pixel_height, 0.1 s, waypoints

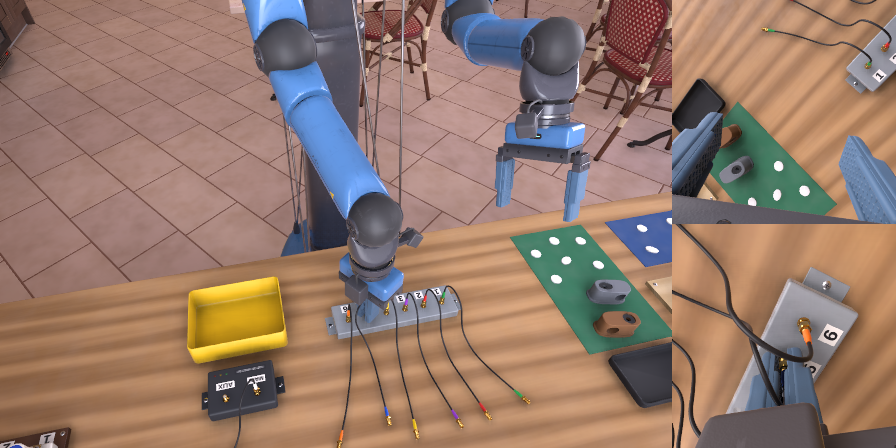R 51 650 428, 0 100 0, -74 0 67, 8. L 301 455 488, 5 91 -42, -65 35 67, 94. Camera 688, -1 71 70, 100 1 0

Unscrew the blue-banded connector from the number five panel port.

R367309039500446500497 L535203234501500500500
